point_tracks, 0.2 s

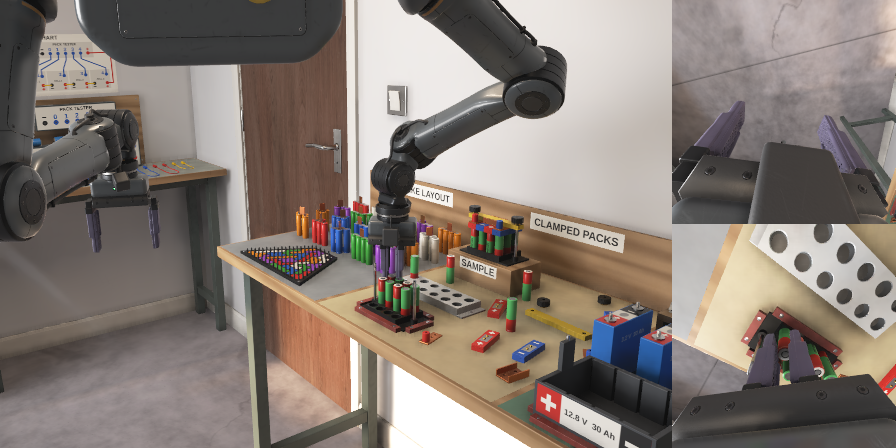R 117 107 1307, 2 96 27, 98 3 -18, 17. L -388 34 1167, 2 96 27, 98 -7 17, 94. Base. Camera 523, -2 -96 -27
0: (391.8, 219.0, 1.275)
1: (382.6, 274.3, 1.310)
2: (400.3, 275.1, 1.304)
10: (118.6, 177.7, 1.134)
11: (157.5, 239.1, 1.176)
12: (93.5, 243.5, 1.157)
base: (0.000, 0.000, 0.000)

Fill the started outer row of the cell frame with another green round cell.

0: (391.8, 219.4, 1.275)
1: (380.2, 274.6, 1.311)
2: (402.8, 275.7, 1.303)
10: (118.4, 177.6, 1.134)
11: (157.3, 239.0, 1.176)
12: (93.3, 243.5, 1.156)
